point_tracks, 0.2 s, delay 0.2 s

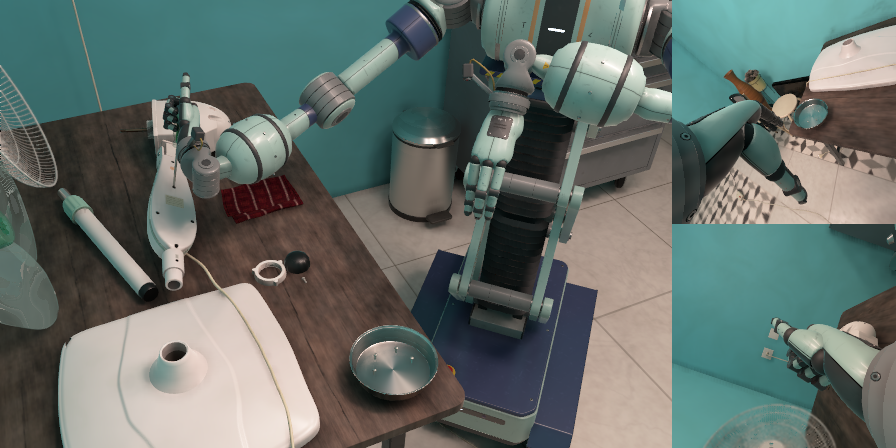R -366 -248 1410, -87 -48 11, 39 -54 75, 0, tips 68 94 80, 22 39 61, 5 38 58, -12 34 52. L 244 -58 1200, 0 77 64, 37 -59 71, 96, tips 15 12 123, 21 -106 124, 4 -106 125, -13 -107 122. Camera 982, 0 -77 -64
0: (202.5, 126.6, 1.397)
1: (148.4, 100.3, 1.402)
2: (154.3, 96.2, 1.417)
3: (0.068, 0.094, 0.080)
4: (0.022, 0.039, 0.061)
5: (0.005, 0.038, 0.058)
6: (-0.012, 0.034, 0.052)
10: (489.0, 128.2, 1.123)
11: (486.9, 170.4, 1.241)
12: (471.2, 208.6, 1.158)
13: (0.015, 0.012, 0.123)
14: (0.021, -0.106, 0.124)
15: (0.004, -0.106, 0.125)
16: (-0.013, -0.107, 0.122)

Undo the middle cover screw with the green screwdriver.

0: (205.8, 126.9, 1.410)
1: (147.0, 105.8, 1.392)
2: (150.8, 100.8, 1.408)
3: (0.064, 0.096, 0.080)
4: (0.022, 0.044, 0.057)
5: (0.005, 0.043, 0.053)
6: (-0.013, 0.039, 0.047)
10: (487.7, 128.5, 1.123)
11: (485.8, 170.7, 1.241)
12: (470.1, 208.9, 1.158)
